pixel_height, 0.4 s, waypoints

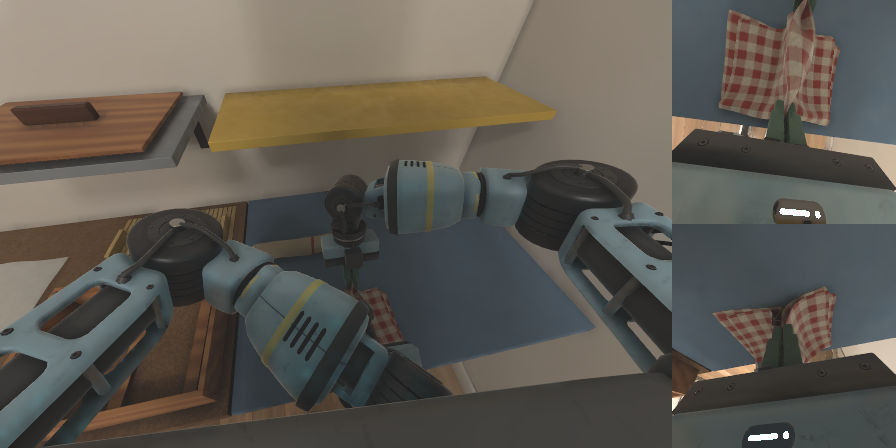R 34 479 266, 6 95 -30, 98 -1 19, 3. L 56 480 128, -7 88 47, 99 0 15, 3. Base. Head -6 47. Camera 550, 0 73 68, 100 0 0

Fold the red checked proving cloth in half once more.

R351272114500500500497 L366349071500500500497 B499500500
